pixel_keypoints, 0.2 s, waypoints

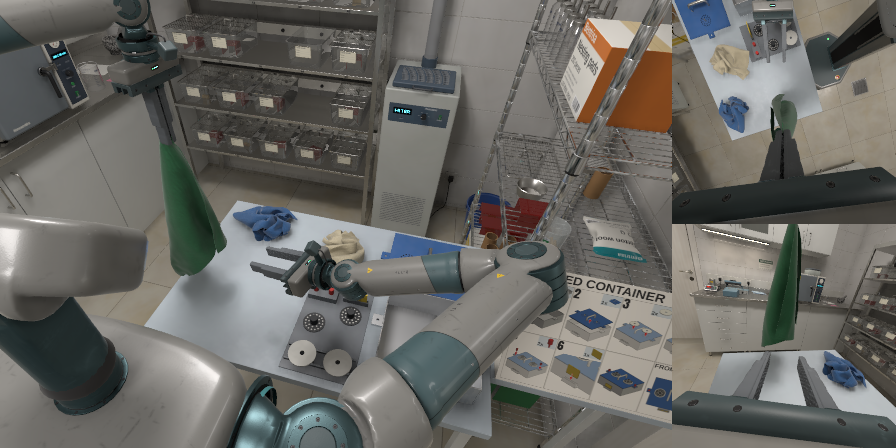R -180 87 942, -82 -12 57, 52 -57 64, 50. L -363 -187 815, -2 74 67, -43 60 -68, 2. Base. Camera 912, 2 -74 -68

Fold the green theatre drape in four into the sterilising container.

R464564500 L315287500327374497336365503 B500500500
